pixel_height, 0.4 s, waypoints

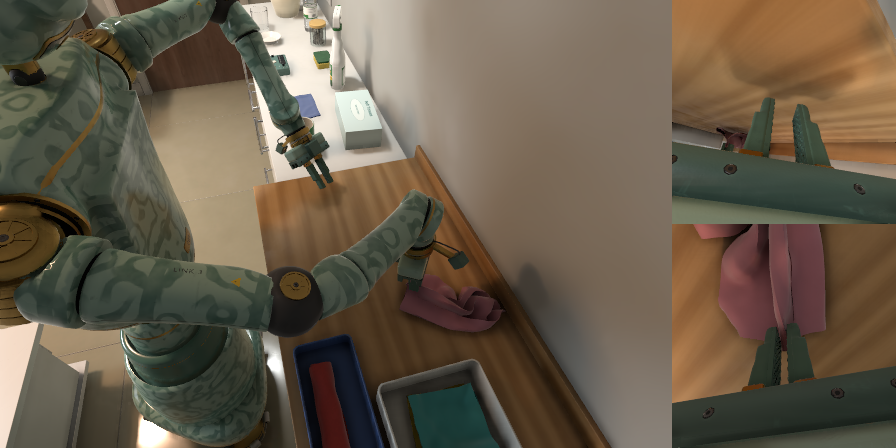R 163 711 432, 11 99 -5, -37 -1 -93, 8. L -38 723 760, 48 75 -45, 68 1 74, 20. Base. Camera 767, -1 77 64, 100 1 0

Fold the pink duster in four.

R414275079501504500496 L323178057496501497505 B500500500
